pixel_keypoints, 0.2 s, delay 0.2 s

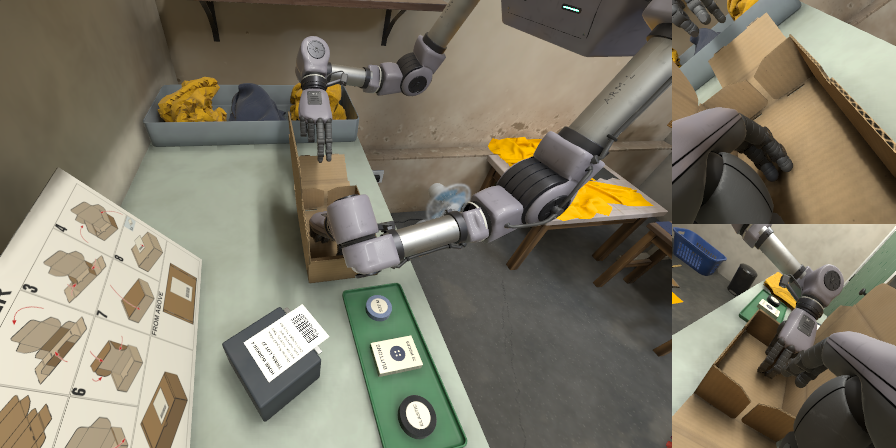R -36 -196 803, -4 82 56, 14 56 -81, 96, tips 15 -12 123, 26 106 124, 5 106 125, -11 40 66, -27 37 60. L -4 55 728, -7 71 70, 29 69 -67, 55, tips 15 -12 124, 24 -81 125, 5 -82 125, -11 -40 66, -27 -38 60. Base. Camera 566, 7 -71 -70

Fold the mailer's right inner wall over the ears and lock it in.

R483306563481367547485385572t500514502i499486501m500485500r500501499l500500500 L502486519503555524496528510t496490499i500499500m500504501r500500500l500500500 B500500500
